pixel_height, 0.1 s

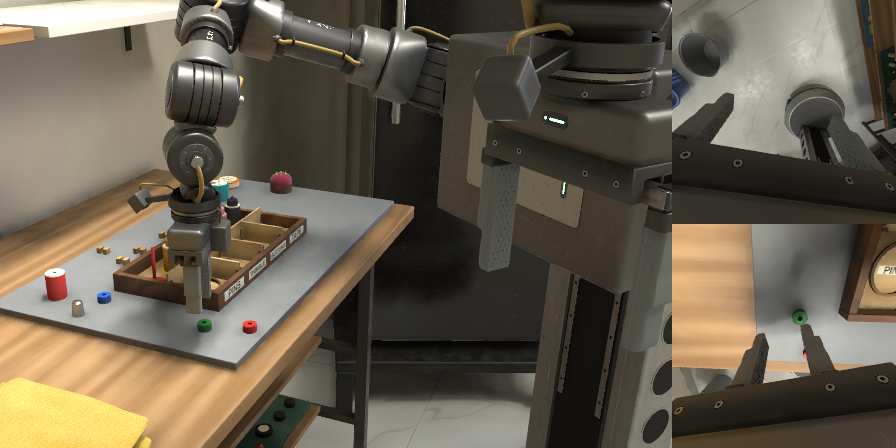R -183 471 931, -1 100 0, 9 0 100, 39. L 144 197 415, 0 100 0, -51 0 86, 110. Camera 549, 1 36 93, 100 -2 0

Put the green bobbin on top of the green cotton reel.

R202295068500500500500 L560284352
